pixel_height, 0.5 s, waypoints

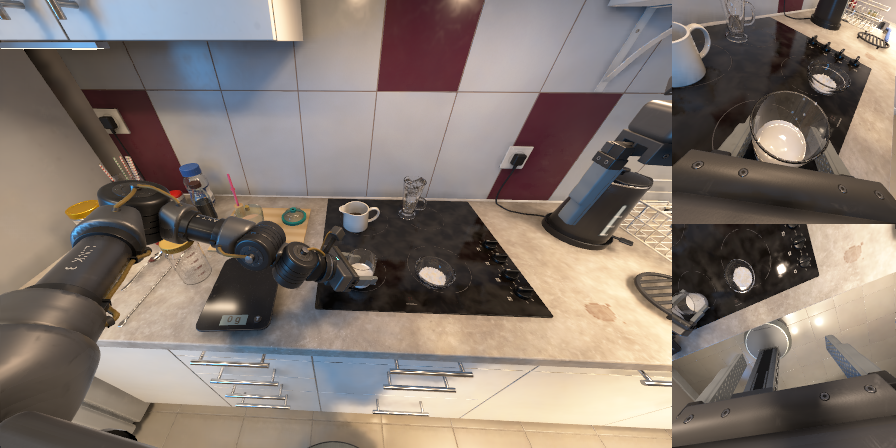R 351 164 212, 0 100 0, 98 0 -19, 110. L 73 465 384, 76 53 39, 46 0 -89, 71. Base. Head 11 39. Camera 514, 0 63 78, 100 0 0

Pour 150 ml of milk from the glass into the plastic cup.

R629217350 L362269045500500500521 B500500500
